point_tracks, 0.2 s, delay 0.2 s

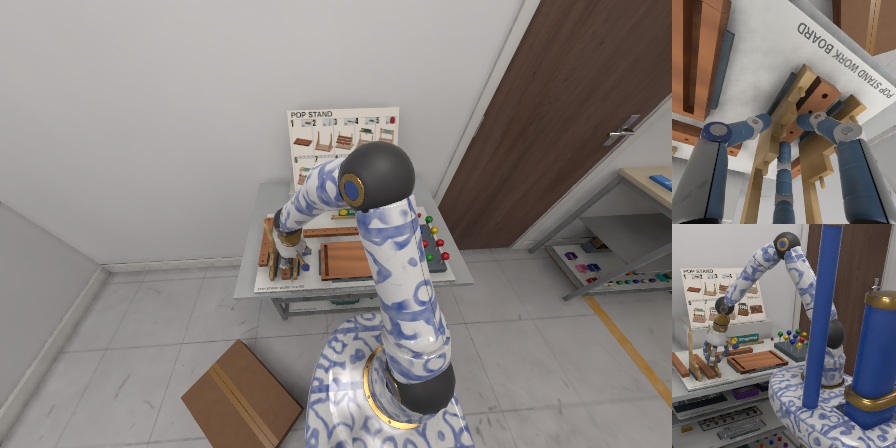R -150 113 783, -12 48 87, -99 -1 -13, 34, tips 0 -25 147, 21 12 146, -21 12 146. Base. Camera 738, 0 -64 -77
0: (290.2, 241.4, 0.679)
1: (299.8, 255.2, 0.787)
2: (284.2, 255.3, 0.780)
3: (0.000, -0.025, 0.147)
4: (0.021, 0.012, 0.146)
5: (-0.021, 0.012, 0.146)
base: (0.000, 0.000, 0.000)

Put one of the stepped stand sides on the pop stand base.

0: (290.8, 241.7, 0.690)
1: (300.2, 255.1, 0.798)
2: (284.8, 255.2, 0.791)
4: (0.022, 0.013, 0.146)
5: (-0.022, 0.013, 0.146)
